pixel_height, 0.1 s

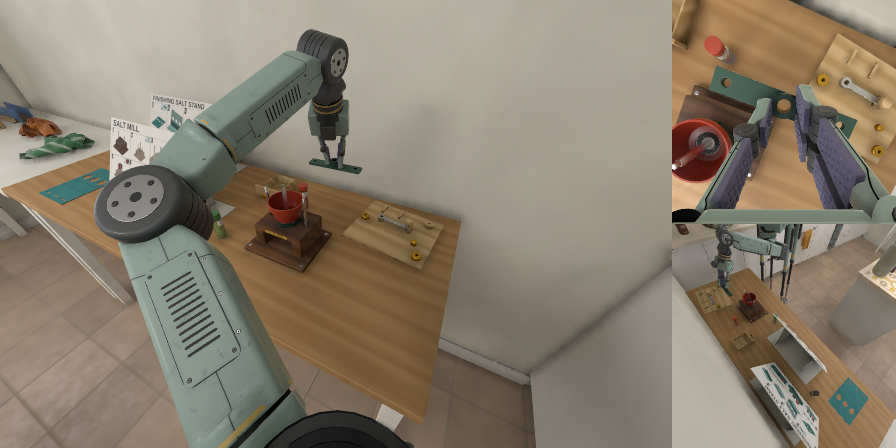R -5 289 610, 7 93 36, 99 -4 -9, 21. Base. Camera 534, 0 64 76, 100 0 0

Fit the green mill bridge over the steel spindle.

R315151266499495500479 B500500500
